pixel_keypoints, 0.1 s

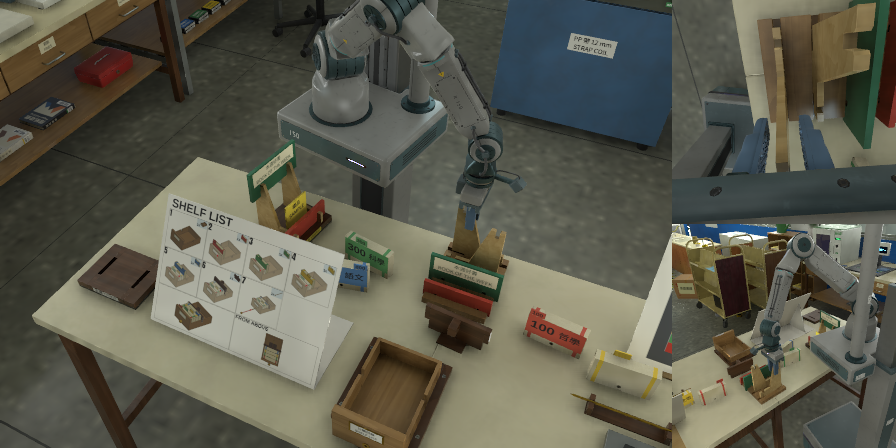R 317 -10 1501, 2 72 69, -45 63 -64, 28. Base. Camera 1930, -2 -72 -69

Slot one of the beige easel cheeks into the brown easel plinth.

R639445511636493510630512510 B500500500
